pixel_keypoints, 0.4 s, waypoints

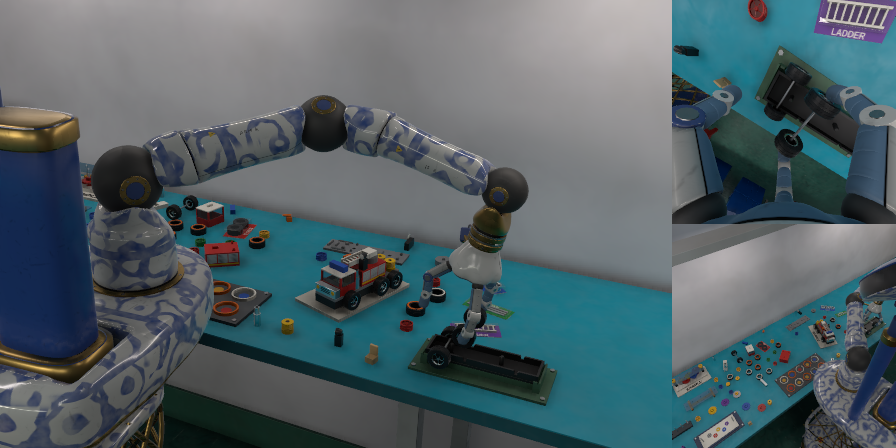R 212 161 1333, -24 86 46, 88 39 -28, 104, tips 0 -60 147, 52 30 147, -52 30 147. Base. Camera 757, 2 -92 -39

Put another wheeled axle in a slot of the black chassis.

R639569506588631506650673507t500500500i497500500m501500500 B500500500
